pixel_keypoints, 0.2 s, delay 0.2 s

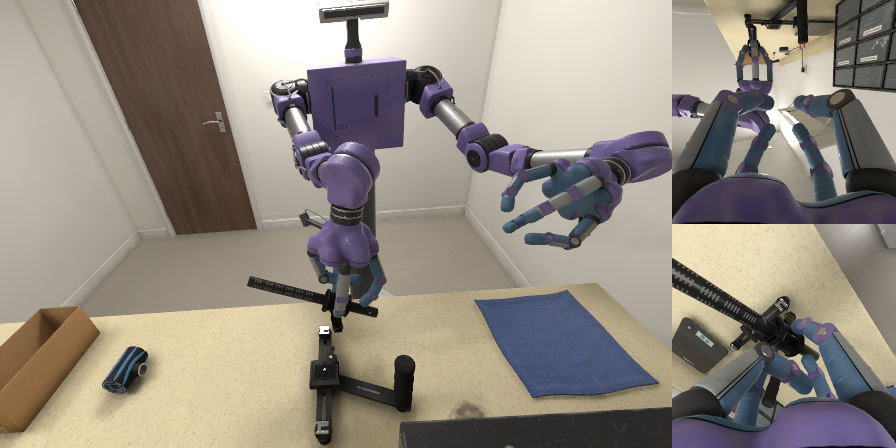R 5 155 629, -8 91 41, 100 5 8, 2, tips 0 34 122, 29 0 186, 0 55 179, -27 0 185. L 336 -6 542, -89 45 -11, 46 85 -26, 46, tips 0 33 179, 33 0 179, 0 -33 179, -33 0 179. Camera 600, -8 -84 -53

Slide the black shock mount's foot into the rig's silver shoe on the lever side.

R507536498495609502502610499t500501500i490500496m499500500r509500497 L737451501696519499672469501t500500500i500500500m500500500r500500500
